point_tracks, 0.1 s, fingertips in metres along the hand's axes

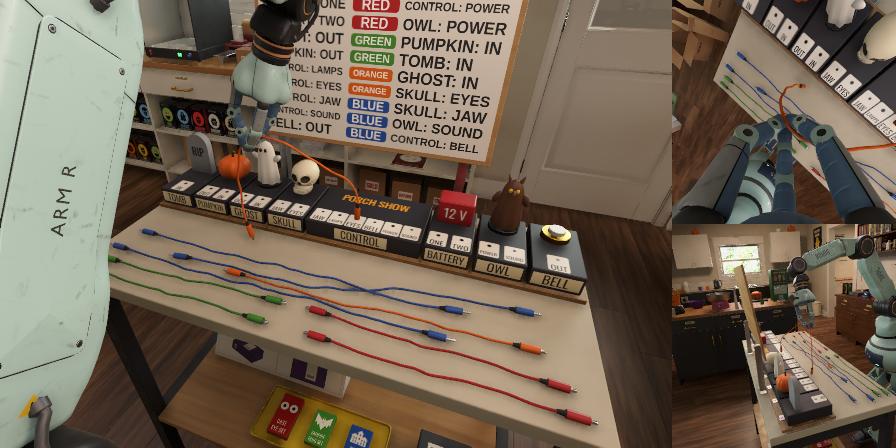R -155 -147 675, -36 72 59, 90 43 3, 0, tips 0 -4 149, 5 5 149, -6 5 149. Base. Camera 491, 0 -83 -56
0: (264.1, 74.1, 0.604)
1: (241.4, 136.6, 0.675)
2: (251.8, 141.6, 0.675)
3 thumb: (0.000, -0.004, 0.149)
4 index: (0.005, 0.005, 0.149)
5 middle: (-0.006, 0.005, 0.149)
base: (0.000, 0.000, 0.000)

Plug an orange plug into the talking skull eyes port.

0: (261.2, 74.0, 0.605)
1: (235.8, 134.9, 0.675)
2: (252.1, 142.7, 0.677)
3 thumb: (0.000, 0.011, 0.140)
4 index: (-0.013, -0.008, 0.136)
5 middle: (0.013, -0.007, 0.136)
